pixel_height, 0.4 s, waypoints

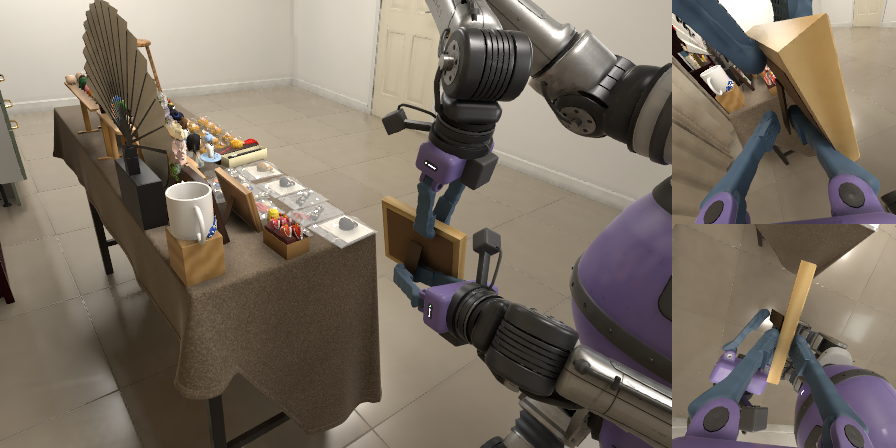R 141 276 517, -5 97 22, 74 -11 66, 14. L 123 361 515, -40 23 88, 91 7 40, 13. Camera 511, 3 48 87, 100 -5 0

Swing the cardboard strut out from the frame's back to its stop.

R432220235500499500486 L406273152492500512501
